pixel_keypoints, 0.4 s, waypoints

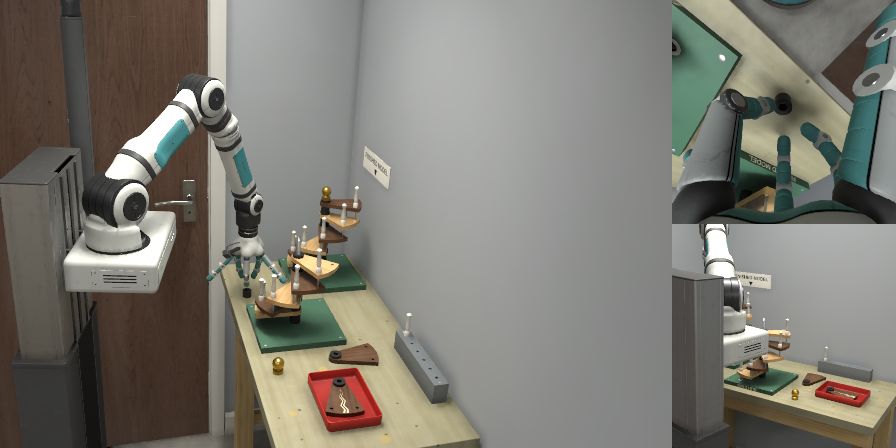R -278 169 2093, -7 92 38, -6 -39 92, 43, tips 0 -29 146, 113 -37 129, 17 24 146, -18 24 146, -113 -37 129. Base. Camera 1017, 7 -92 -38

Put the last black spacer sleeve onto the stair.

R412549508410608506412592510t500500500i500500500m500500500r500500500l500500500 B500500500
